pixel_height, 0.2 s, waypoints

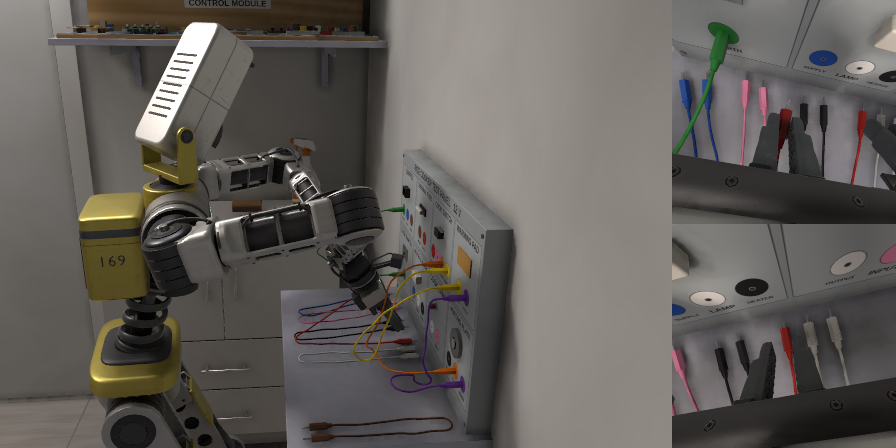R 141 631 1175, 57 82 6, 10 0 -99, 20. L 107 609 1297, 57 82 6, 10 0 -99, 11. Base. Camera 685, 0 32 95, 100 -1 0

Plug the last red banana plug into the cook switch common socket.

R398328038 L377288076500500500489 B500500500
